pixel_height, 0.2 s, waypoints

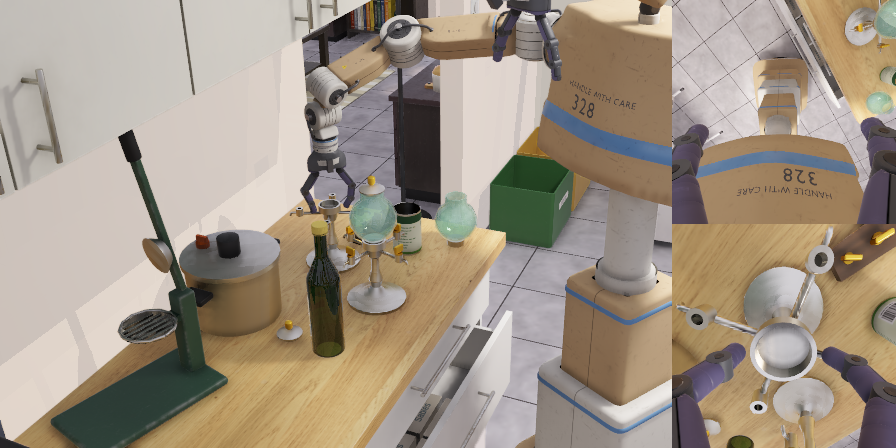R -70 925 1885, 0 100 0, 97 0 24, 65, tips 0 -41 146, 0 41 146. L 309 476 1497, 0 100 0, -53 0 85, 126, tips 0 75 146, 0 -74 147. Base. Camera 1082, -3 46 89, 100 6 0

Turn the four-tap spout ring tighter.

R329209145500491500501t500499500i500501500 L525062606500500500500 B499500499
